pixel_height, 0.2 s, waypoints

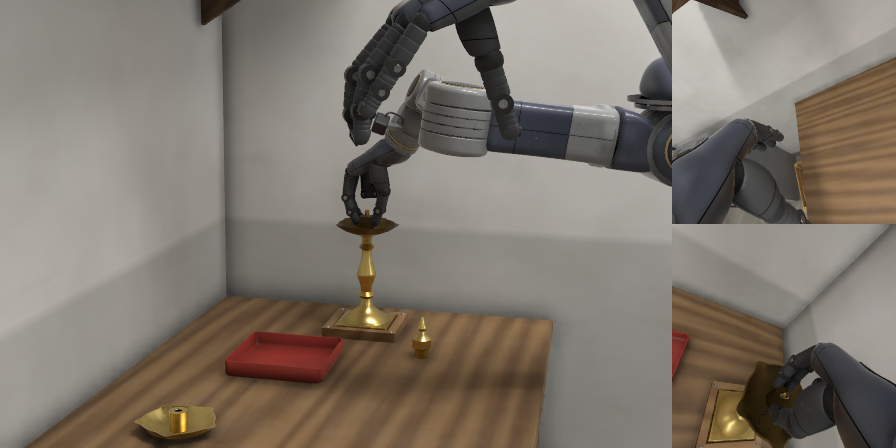R 54 331 1671, 0 100 0, -79 0 61, 17, tips 15 31 124, 24 63 125, 6 64 125, -10 40 65, -21 39 59. L 77 83 785, 0 100 0, 100 0 7, 96, tips 15 12 123, 21 -106 124, 4 -106 125, -13 -107 122, -28 -104 102. Base. Camera 528, 0 20 98, 100 -1 0

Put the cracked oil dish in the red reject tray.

R366215198501500501483t502520493i498492498m499490496r500500497l501500497 L434124445500500500500 B500500500
